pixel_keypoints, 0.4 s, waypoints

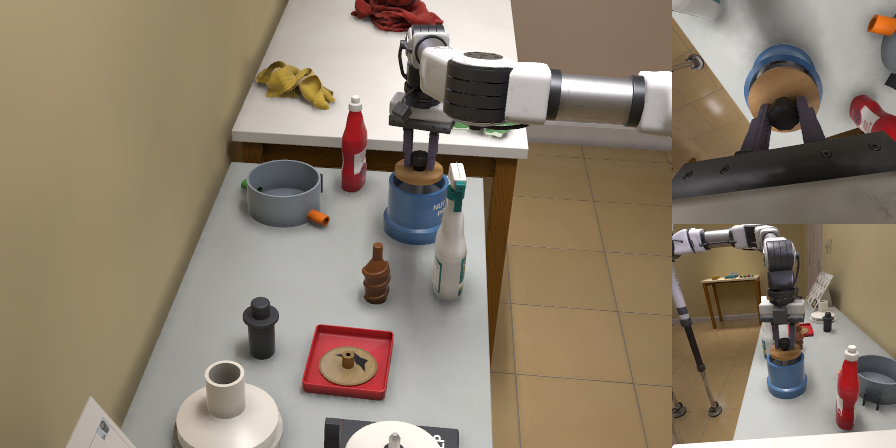R 152 -115 1736, -1 84 54, -95 -17 25, 31. Base. Camera 989, 1 -84 -54

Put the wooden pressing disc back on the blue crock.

R587320502588410504577407500 B500500500
